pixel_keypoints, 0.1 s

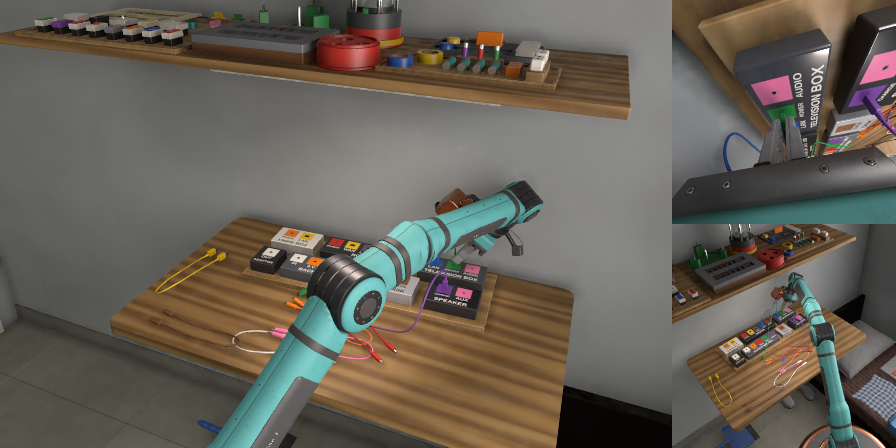R 319 87 1495, -54 62 57, -36 44 -82, 7. Base. Camera 864, 1 -88 -48

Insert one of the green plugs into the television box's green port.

R652505500621545498619550502 B500500500
